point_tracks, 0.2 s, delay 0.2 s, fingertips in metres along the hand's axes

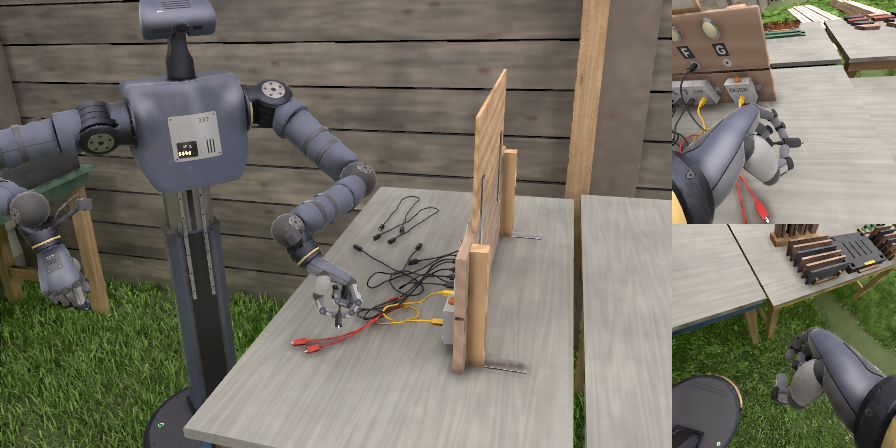R -525 161 1347, 23 68 69, 35 61 -71, 13, tips 18 27 106, 17 67 108, 6 43 74, -10 40 66, -21 39 60. L 7 201 1338, 4 99 -14, -100 4 0, 2, tips 17 -35 107, 21 -58 110, 7 -45 62, -10 -43 56, -22 -42 51. Base. Camera 828, -5 -92 -38
0: (57.7, 262.7, 1.263)
1: (87.3, 293.4, 1.359)
2: (88.5, 304.3, 1.335)
3 thumb: (0.018, 0.027, 0.106)
4 index: (0.017, 0.067, 0.108)
5 middle: (0.006, 0.043, 0.074)
6 ring: (-0.010, 0.040, 0.066)
7 little: (-0.021, 0.039, 0.060)
10: (336.1, 261.5, 1.354)
11: (333.1, 318.4, 1.338)
12: (343.3, 318.0, 1.338)
13 thumb: (0.017, -0.035, 0.107)
14 index: (0.021, -0.058, 0.110)
15 middle: (0.007, -0.045, 0.062)
16 ring: (-0.010, -0.043, 0.056)
17 little: (-0.022, -0.042, 0.051)
base: (0.000, 0.000, 0.000)

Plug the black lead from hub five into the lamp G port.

0: (57.2, 262.8, 1.263)
1: (86.9, 293.6, 1.358)
2: (88.0, 304.4, 1.335)
5 middle: (0.006, 0.044, 0.074)
6 ring: (-0.010, 0.041, 0.066)
10: (342.2, 259.2, 1.356)
11: (337.6, 316.0, 1.342)
12: (347.0, 315.9, 1.343)
13 thumb: (0.019, -0.047, 0.101)
14 index: (0.021, -0.045, 0.101)
15 middle: (0.007, -0.045, 0.063)
16 ring: (-0.011, -0.044, 0.055)
17 little: (-0.022, -0.042, 0.050)
